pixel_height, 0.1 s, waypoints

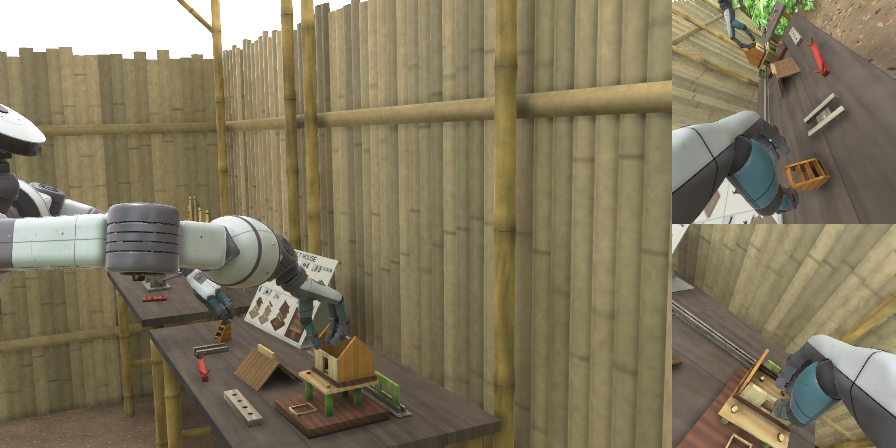R -39 484 1594, 7 100 2, 88 -7 47, 17, tips 21 39 153, 34 76 155, 9 77 155. L -392 583 2224, 37 87 32, -66 0 75, 56, tips 21 -20 153, 34 -96 155, 9 -96 154. Base. Camera 672, 0 13 99, 100 3 0

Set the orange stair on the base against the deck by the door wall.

R324339186500500500501t500499500i500501500m500500500 L221326046500501500495t500495500i500503500m500503500 B500500500
